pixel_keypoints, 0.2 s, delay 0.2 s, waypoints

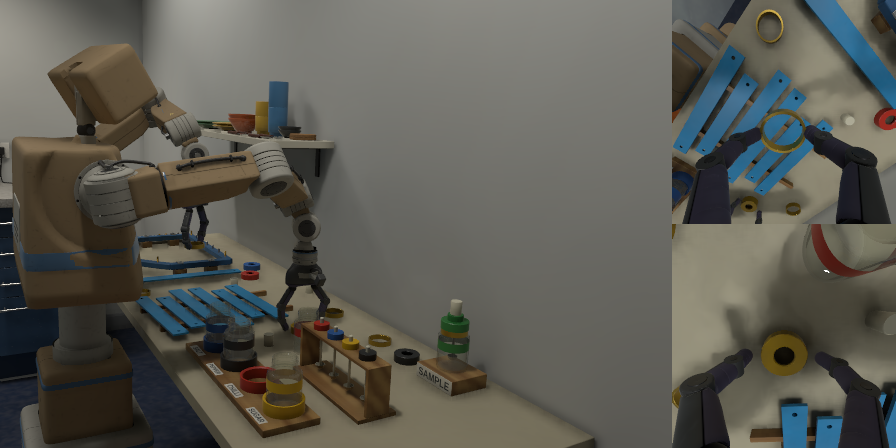R -80 235 1492, -4 98 18, -87 5 -49, 72, tips 0 -45 146, 0 44 147. L -381 48 1683, -4 98 18, 26 -16 95, 47, tips 0 31 145, 0 -32 146. Base. Camera 527, 4 -98 -18

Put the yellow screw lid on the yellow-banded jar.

R468577500482645500449653502t500503500i500497500 L359459501364523496354528504t500476493i500535488
